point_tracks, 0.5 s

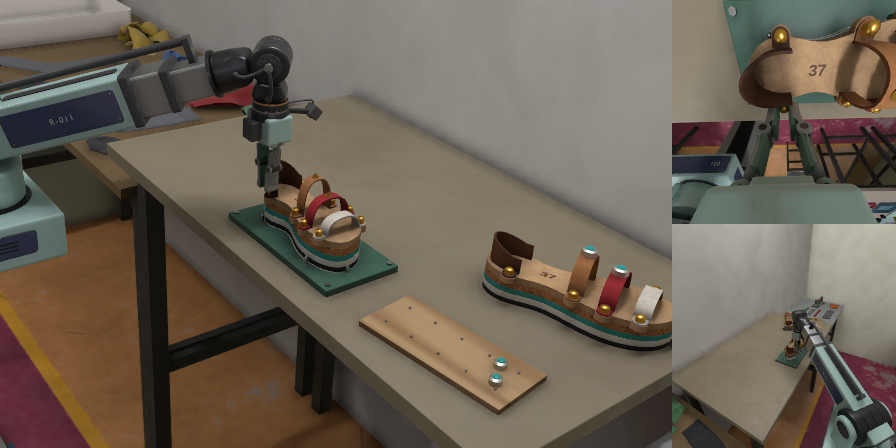R -124 -79 1561, -7 87 48, 60 42 -68, 11. Base. Camera 795, 7 -87 -48
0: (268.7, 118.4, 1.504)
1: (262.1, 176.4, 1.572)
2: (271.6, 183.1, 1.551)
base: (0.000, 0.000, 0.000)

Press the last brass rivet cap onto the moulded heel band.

0: (269.2, 124.1, 1.510)
1: (263.8, 183.0, 1.574)
2: (269.8, 187.3, 1.560)
